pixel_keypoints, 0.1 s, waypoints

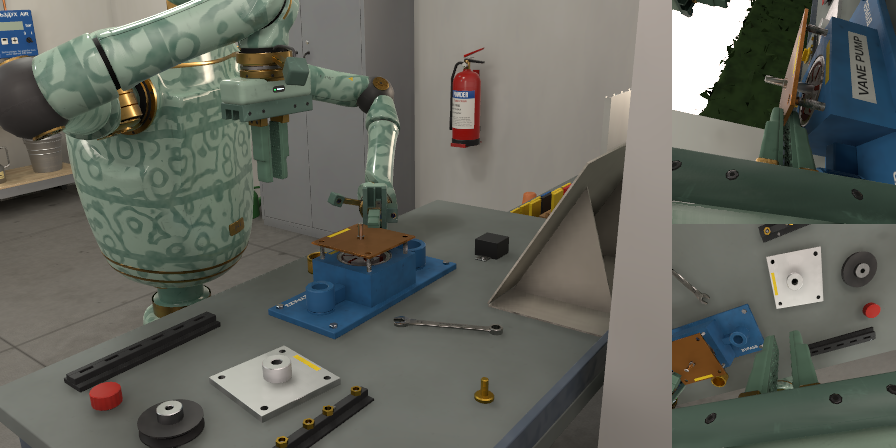R -83 -69 870, 4 95 31, -72 24 -65, 14. L 69 6 1238, -9 29 -95, 3 96 29, 4. Base. Camera 491, -4 -95 -31

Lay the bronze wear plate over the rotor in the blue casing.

R429280501 L538488504536521503536507505 B499500500
